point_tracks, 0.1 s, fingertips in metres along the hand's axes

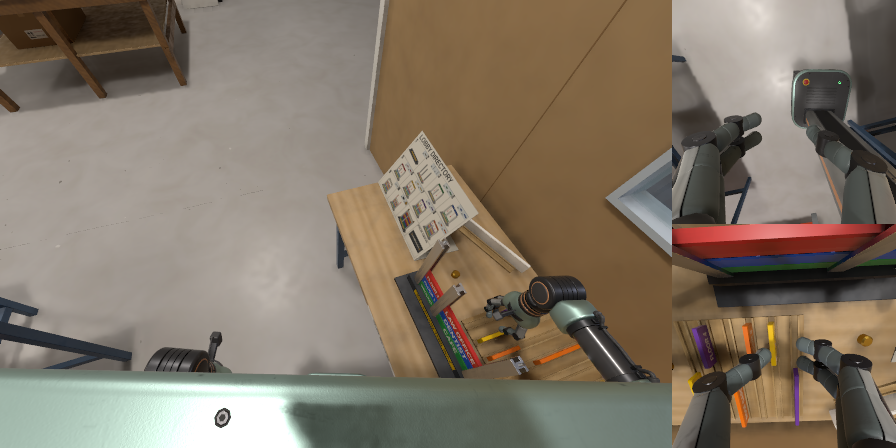R 459 273 751, -1 56 83, -30 -79 53, 27, tips 0 -23 145, 12 21 147, -12 21 147. L -250 359 603, -3 55 83, 100 7 -1, 49, tips 0 34 146, 12 -32 146, -12 -32 146. Base. Camera 942, 0 -55 -83
0: (522.7, 307.3, 0.651)
1: (502.7, 328.0, 0.738)
2: (492.3, 311.6, 0.763)
3 thumb: (0.000, -0.023, 0.145)
4 index: (0.012, 0.021, 0.147)
5 middle: (-0.012, 0.021, 0.147)
10: (204.8, 377.4, 0.504)
11: (239.8, 382.2, 0.603)
12: (209.6, 380.0, 0.604)
13 thumb: (0.000, 0.034, 0.146)
14 index: (0.012, -0.032, 0.146)
15 middle: (-0.012, -0.032, 0.146)
base: (0.000, 0.000, 0.000)

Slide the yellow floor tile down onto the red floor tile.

0: (523.1, 315.7, 0.684)
1: (504.1, 334.3, 0.771)
2: (494.1, 318.4, 0.796)
3 thumb: (0.000, -0.022, 0.145)
5 middle: (-0.012, 0.022, 0.146)
10: (204.7, 377.4, 0.504)
11: (239.8, 382.3, 0.603)
12: (209.3, 380.1, 0.604)
14 index: (0.012, -0.033, 0.147)
15 middle: (-0.012, -0.033, 0.147)
